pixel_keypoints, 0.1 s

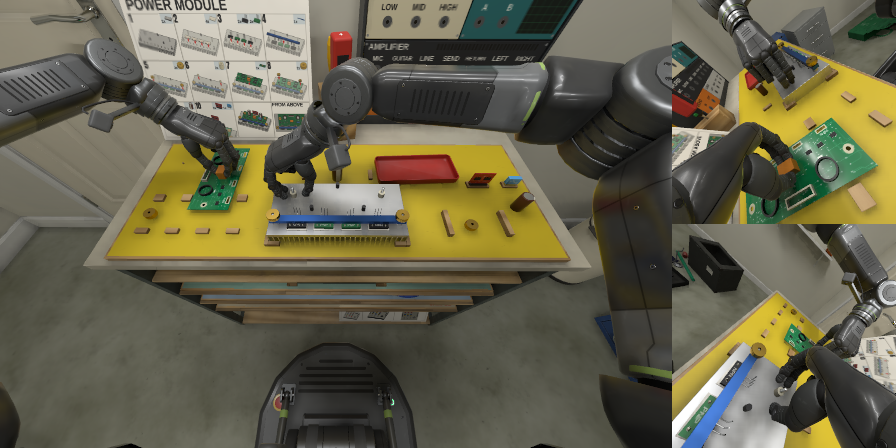R -88 -68 459, -3 52 85, -100 -2 -2, 28, tips 15 23 124, 24 65 125, 6 66 125, -10 41 64, -21 39 59. L -268 -127 524, 0 57 82, -100 -1 0, 13, tips 15 -33 125, 23 -60 125, 6 -61 125, -10 -40 61, -21 -39 55. Base. Head 0 45. Camera 411, 0 -54 -84

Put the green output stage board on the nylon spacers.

R445372486466447489446446490t500500500i500500500m500500500r500500501l501500500 L359345500381418500389418500t502478492i498511496m500511495r500499497l500500498 B500500500
